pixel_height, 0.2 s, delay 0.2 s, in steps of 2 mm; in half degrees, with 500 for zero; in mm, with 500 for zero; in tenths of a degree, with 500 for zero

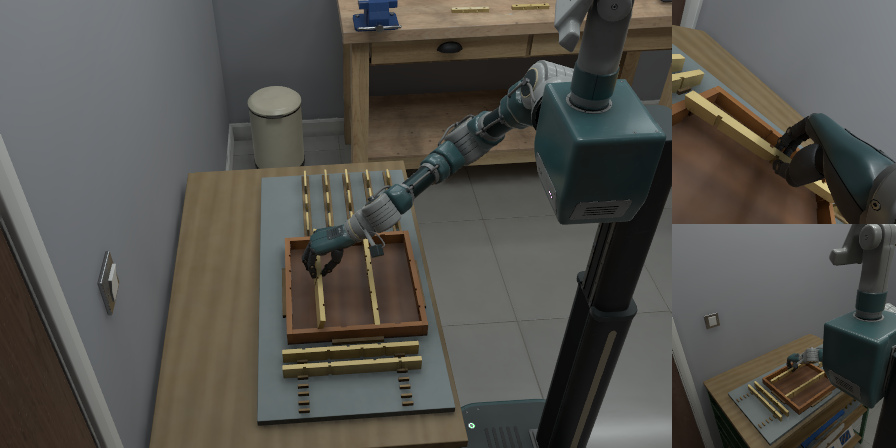R -72 1242 1245, -28 96 0, -96 -27 -11, 7, tips 16 34 124, 24 56 126, 6 56 125, -10 43 56, -22 42 51. Base. Camera 2147, -1 66 75, 100 2 0

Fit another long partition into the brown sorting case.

R319272449497506490493t502519493i497490496m500491495r500500500l501499501 B500500500
